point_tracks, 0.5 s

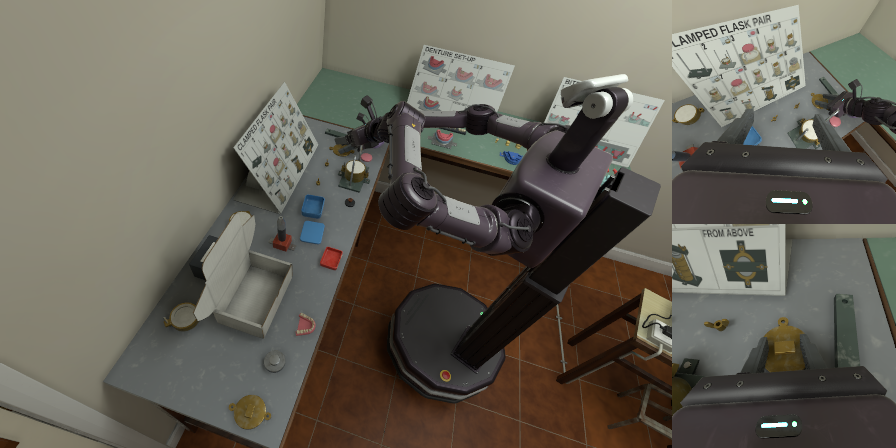R 28 -333 1568, -81 27 52, 14 -77 62, 45. L 45 -282 1164, -51 -10 85, 79 -44 42, 86. Base. Camera 1039, 8 -62 -78
0: (365.3, 134.7, 1.505)
1: (340.6, 150.7, 1.548)
2: (342.6, 141.1, 1.589)
10: (371.7, 130.6, 1.061)
11: (361.7, 129.3, 1.186)
12: (336.1, 140.5, 1.141)
base: (0.000, 0.000, 0.000)

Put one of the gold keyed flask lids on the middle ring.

0: (365.3, 134.9, 1.506)
1: (341.3, 147.8, 1.561)
2: (342.0, 144.1, 1.576)
10: (371.9, 130.5, 1.062)
11: (361.9, 129.2, 1.186)
12: (336.3, 140.4, 1.141)
